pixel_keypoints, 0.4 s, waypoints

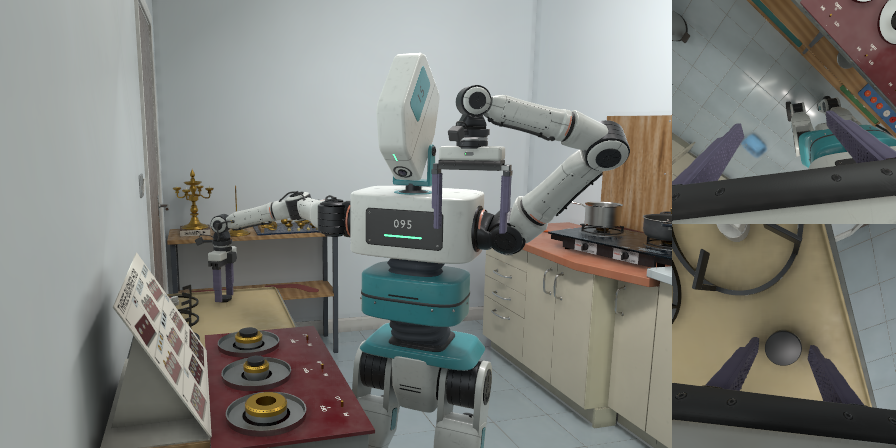R -397 253 2085, 0 99 17, 28 -16 94, 76. L 284 2 1249, 1 99 17, -90 -7 44, 128. Base. Camera 638, -1 -98 -18

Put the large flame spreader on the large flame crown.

R387556500384608506392600494 L633417500598496500667504500 B500500500
